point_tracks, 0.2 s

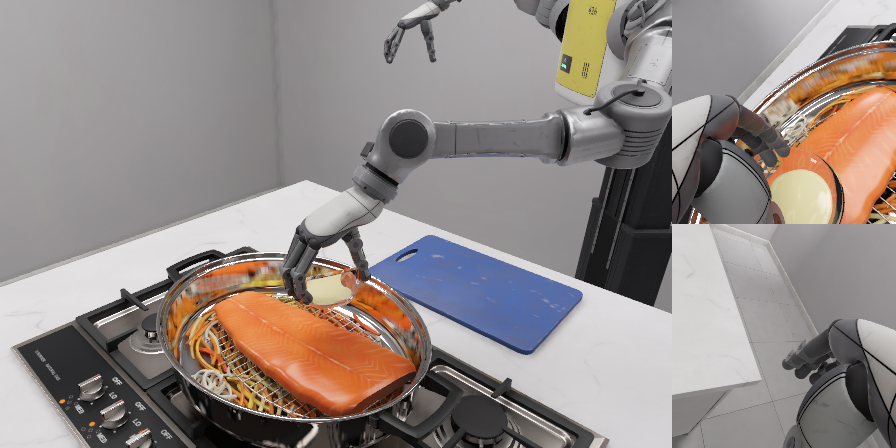R 210 -461 1421, -1 90 44, -100 1 -2, 104, tips 9 -10 133, 25 112 135, 7 113 135, -11 113 131. L -15 82 746, -1 89 46, 91 -19 38, 90, tips 9 10 133, 25 -96 135, 6 -96 136, -11 -90 132. Camera 578, 1 -90 -44
0: (413.7, 10.4, 1.368)
1: (432.8, 57.2, 1.422)
2: (388.4, 57.1, 1.419)
3: (0.009, -0.010, 0.133)
4: (0.025, 0.112, 0.135)
5: (0.007, 0.113, 0.135)
6: (-0.011, 0.113, 0.131)
10: (325.1, 204.8, 0.691)
11: (358.1, 270.8, 0.767)
12: (289.4, 287.9, 0.725)
13: (0.009, 0.010, 0.133)
14: (0.025, -0.096, 0.135)
15: (0.006, -0.096, 0.136)
16: (-0.011, -0.090, 0.132)

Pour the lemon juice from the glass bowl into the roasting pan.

0: (413.7, 10.5, 1.369)
1: (432.7, 57.2, 1.423)
2: (388.4, 57.1, 1.420)
10: (318.0, 202.2, 0.709)
11: (352.5, 273.8, 0.766)
12: (293.2, 288.4, 0.730)
13: (0.008, -0.005, 0.136)
14: (0.024, -0.086, 0.136)
15: (0.007, -0.092, 0.136)
16: (-0.010, -0.089, 0.132)
